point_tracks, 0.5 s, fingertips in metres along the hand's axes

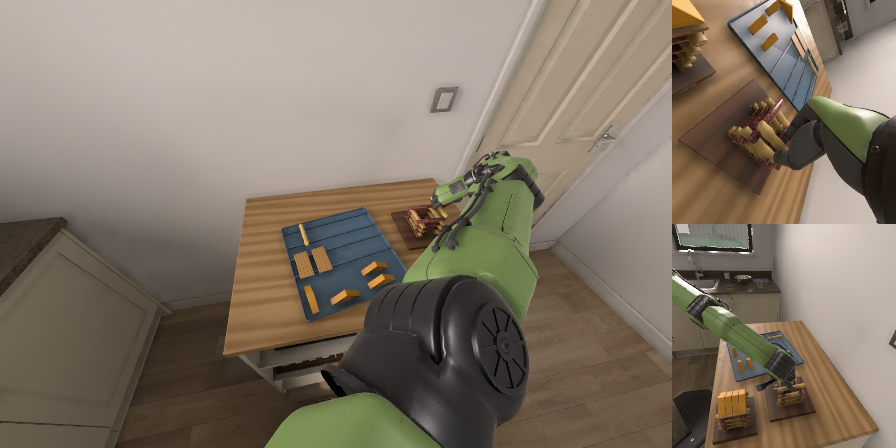R 373 -64 807, 6 29 95, -97 24 -1, 4, tips 15 33 124, 16 60 126, 7 44 67, -10 41 60. Base. Head -52 46. Camera 652, 0 -69 -72
0: (453.2, 190.9, 0.693)
1: (441.6, 204.4, 0.807)
2: (435.2, 206.0, 0.807)
3 thumb: (0.015, 0.033, 0.124)
4 index: (0.016, 0.060, 0.126)
5 middle: (0.007, 0.044, 0.067)
6 ring: (-0.010, 0.041, 0.060)
base: (0.000, 0.000, 0.000)
head: (-0.909, 0.805)

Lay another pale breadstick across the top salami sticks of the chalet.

0: (451.3, 195.1, 0.702)
1: (439.7, 207.6, 0.817)
2: (434.4, 208.9, 0.817)
3 thumb: (0.016, 0.038, 0.123)
4 index: (0.016, 0.055, 0.125)
5 middle: (0.007, 0.044, 0.068)
